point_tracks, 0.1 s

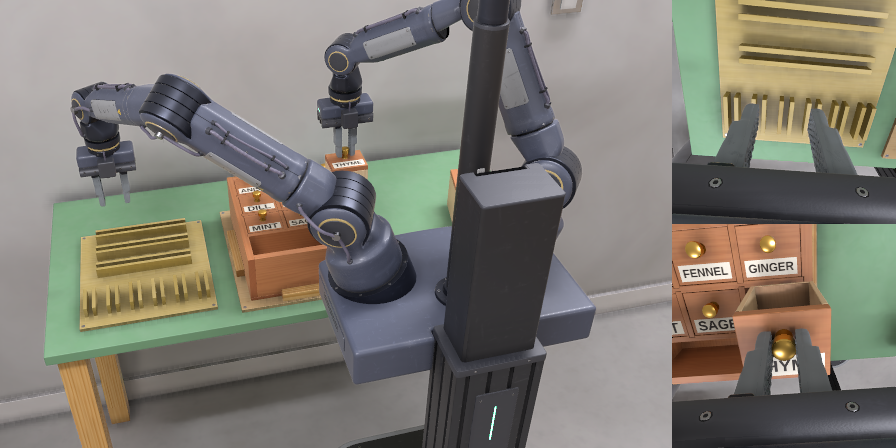R 20 -161 1713, 1 80 60, 97 -16 20, 18. L -467 -55 1663, 0 81 59, 97 -15 20, 40. Base. Camera 1147, 0 -81 -59
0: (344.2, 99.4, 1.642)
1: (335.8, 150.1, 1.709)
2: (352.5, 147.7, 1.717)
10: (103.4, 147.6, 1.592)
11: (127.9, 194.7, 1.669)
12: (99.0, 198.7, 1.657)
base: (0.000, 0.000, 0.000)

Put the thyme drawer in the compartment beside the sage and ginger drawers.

0: (340.0, 105.7, 1.639)
1: (335.2, 155.6, 1.709)
2: (344.1, 154.4, 1.713)
10: (103.6, 147.5, 1.592)
11: (128.0, 194.6, 1.669)
12: (99.1, 198.6, 1.657)
